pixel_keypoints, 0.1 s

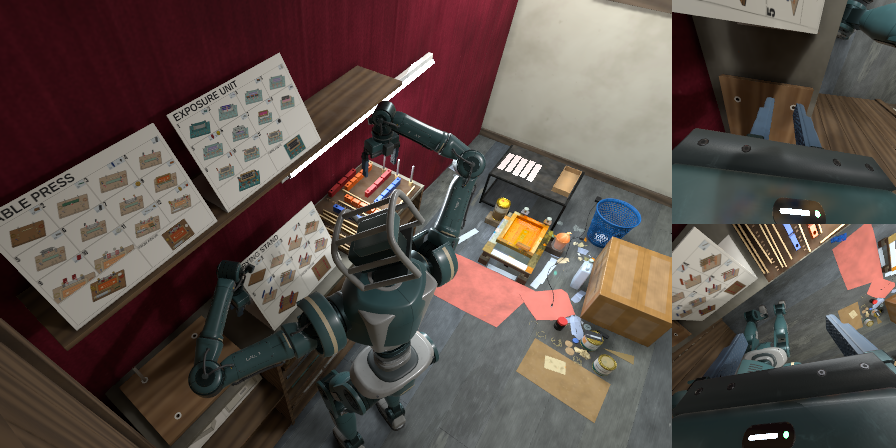R 149 -196 1432, 1 67 74, 83 -42 36, 110. L -329 281 1383, -8 68 73, 71 55 -44, 28. Base. Camera 1430, -1 -67 -74

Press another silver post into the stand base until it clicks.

R545370500 L408577522418614521409602520 B500500500
